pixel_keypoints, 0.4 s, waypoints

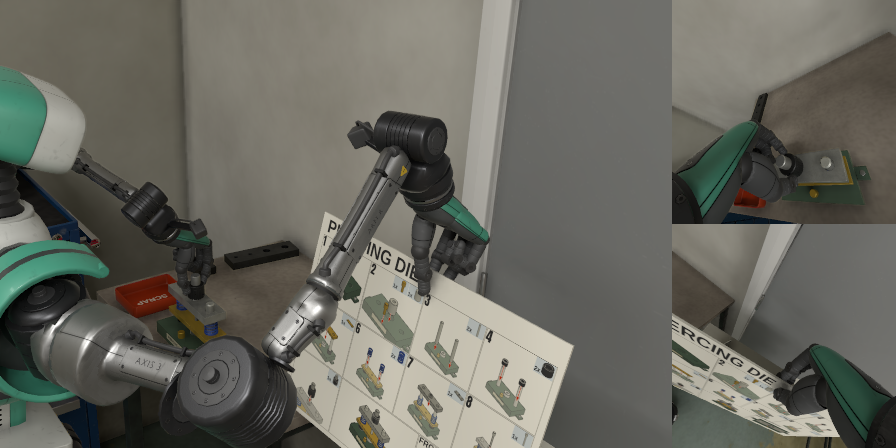R 118 76 1058, -18 94 30, 78 -5 63, 0, tips 16 39 124, 25 50 126, 7 51 124, -10 43 56, -22 42 51. L -266 112 1597, -3 91 42, -51 34 -79, 19, tips 14 -23 124, 15 -71 126, 6 -43 74, -10 -40 66, -21 -39 59. Base. Camera 907, 4 -91 -42

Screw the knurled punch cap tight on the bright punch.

R614452499587588499598586499t509536480i492479489m497486491r500499500l501499501 L357501499358590503361582496t501496499i500506499m500500500r500500500l501500500 B500500500
